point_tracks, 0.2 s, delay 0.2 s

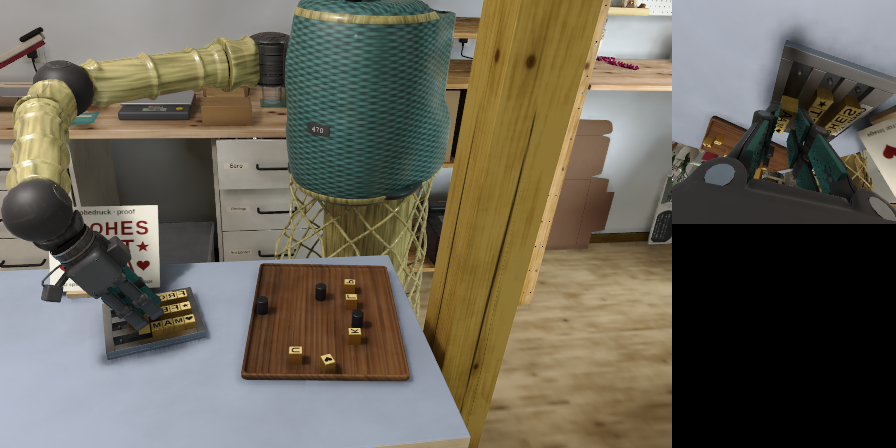R -318 140 877, 42 69 59, -40 -45 80, 21. Base. Camera 1460, 4 -88 -47
0: (92.0, 260.9, 0.805)
1: (143.7, 315.0, 0.860)
2: (140.9, 300.7, 0.893)
base: (0.000, 0.000, 0.000)

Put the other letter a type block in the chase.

0: (95.4, 270.5, 0.813)
1: (145.6, 319.7, 0.877)
2: (144.3, 312.6, 0.893)
